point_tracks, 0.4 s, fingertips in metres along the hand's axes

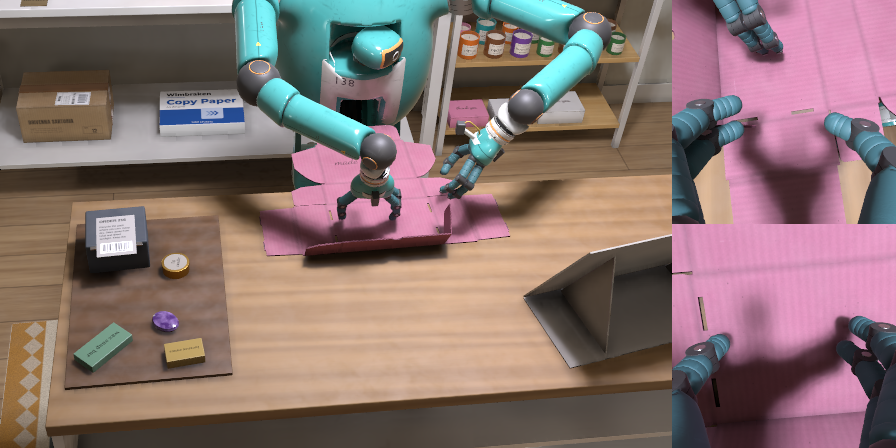R 69 -26 2043, -6 49 87, 99 -7 11, 95, tips 0 -55 147, 12 60 147, -12 54 149. L 238 -93 2032, -63 62 46, 1 -59 81, 66, tips 0 42 141, 12 -41 142, -12 -41 142. Base. Camera 1373, 5 -74 -67
0: (371.9, 181.7, 1.939)
1: (340.5, 213.0, 2.037)
2: (392.9, 209.2, 2.049)
3 thumb: (0.000, -0.055, 0.147)
4 index: (0.012, 0.060, 0.147)
5 middle: (-0.012, 0.054, 0.149)
10: (485.1, 143.1, 1.977)
11: (444.2, 169.2, 2.067)
12: (447.4, 191.1, 1.998)
13 thumb: (0.000, 0.042, 0.141)
14 index: (0.012, -0.041, 0.142)
15 middle: (-0.012, -0.041, 0.142)
base: (0.000, 0.000, 0.000)

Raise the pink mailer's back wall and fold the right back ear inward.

0: (381.7, 190.4, 1.934)
1: (346.8, 218.0, 2.035)
2: (403.7, 213.4, 2.049)
3 thumb: (0.000, -0.061, 0.146)
4 index: (0.012, 0.061, 0.147)
5 middle: (-0.012, 0.060, 0.147)
10: (505.7, 153.4, 2.024)
11: (458.5, 171.2, 2.107)
12: (455.5, 186.0, 2.031)
14 index: (0.012, -0.040, 0.142)
15 middle: (-0.012, -0.041, 0.143)
